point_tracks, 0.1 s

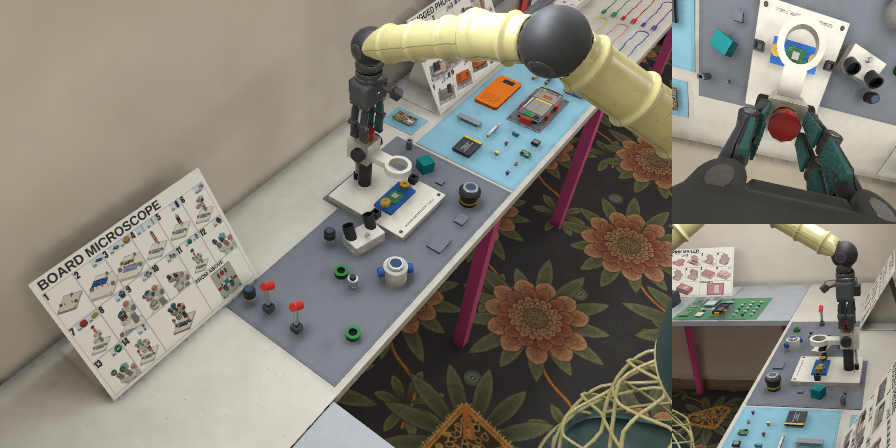R 76 -238 1599, 0 68 73, -66 55 -51, 44. Camera 1204, 0 -68 -73
0: (367.4, 86.9, 1.512)
1: (373.9, 121.4, 1.616)
2: (357.4, 133.4, 1.583)

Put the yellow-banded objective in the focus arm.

0: (367.5, 84.9, 1.507)
1: (375.0, 118.9, 1.613)
2: (356.3, 132.5, 1.576)
